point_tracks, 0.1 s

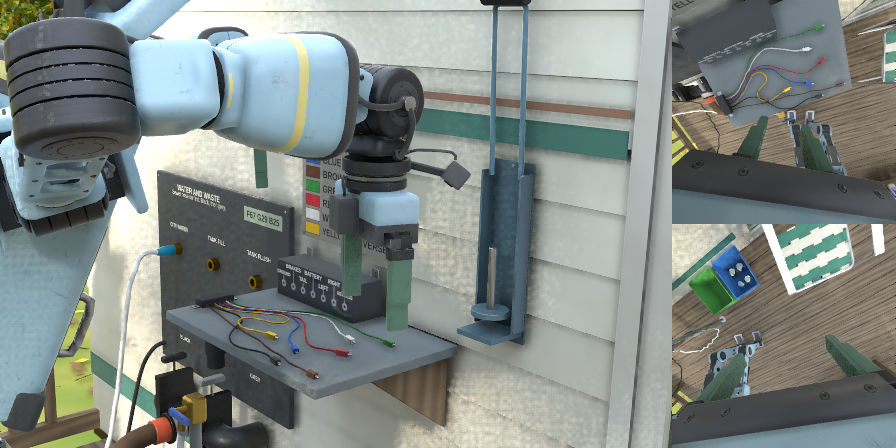R 39 80 925, -1 98 22, 36 21 -91, 110. L -132 -81 1570, 4 97 22, 10 22 -97, 44. Base. Camera 568, 1 -98 -22
0: (374.5, 186.8, 0.898)
1: (348.9, 282.6, 0.984)
2: (397.9, 318.7, 0.866)
10: (256.5, 110.0, 1.543)
11: (260.9, 180.8, 1.539)
12: (260.1, 174.6, 1.601)
base: (0.000, 0.000, 0.000)

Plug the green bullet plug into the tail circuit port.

0: (374.4, 186.8, 0.898)
1: (348.8, 282.6, 0.984)
2: (397.8, 318.8, 0.866)
10: (280.5, 129.9, 1.545)
11: (285.5, 199.7, 1.547)
12: (289.8, 194.4, 1.594)
